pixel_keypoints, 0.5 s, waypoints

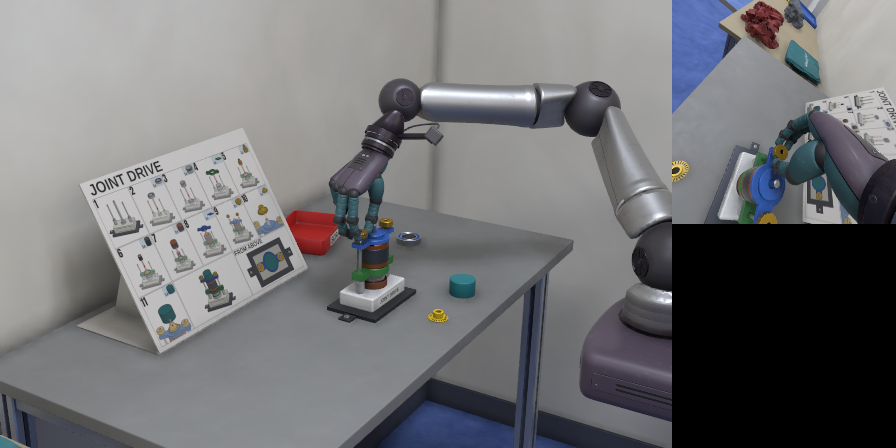R 42 12 1685, 0 93 36, -70 25 -66, 18, tips 15 30 124, 24 63 125, 6 63 125, -10 42 57, -22 42 51. Base. Camera 749, 0 -94 -35

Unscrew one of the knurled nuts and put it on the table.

R524408500523505498525512500t501510497i499495499m500495498r499501499l500501499 B500500500
